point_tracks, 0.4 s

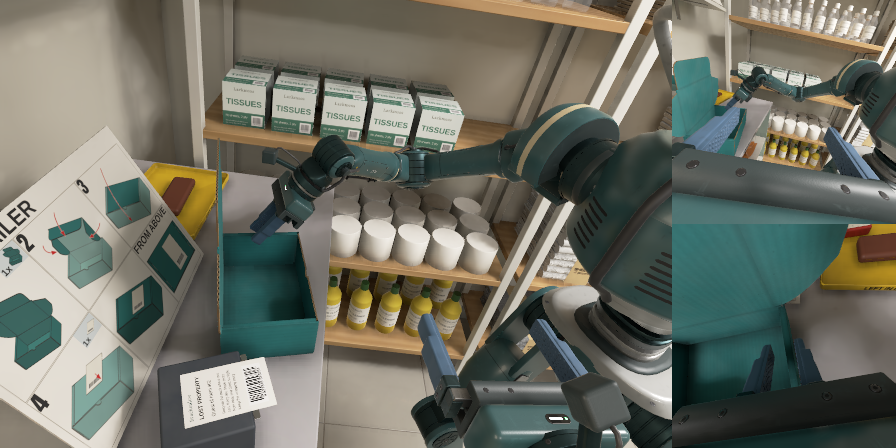R -151 15 810, -70 65 29, -23 -59 78, 28. L 146 105 405, -10 -53 84, 98 8 18, 110. Base. Camera 590, 13 -81 -58
0: (299.3, 188.9, 0.775)
1: (258.3, 238.3, 0.791)
2: (256.3, 223.4, 0.828)
10: (552.6, 455.1, 0.304)
11: (545.5, 333.8, 0.416)
12: (422.3, 328.7, 0.394)
base: (0.000, 0.000, 0.000)

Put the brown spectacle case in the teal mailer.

0: (305.2, 159.0, 0.797)
1: (273.4, 219.3, 0.786)
2: (258.5, 191.7, 0.856)
10: (553.1, 455.1, 0.304)
11: (545.7, 333.8, 0.416)
12: (422.6, 328.6, 0.394)
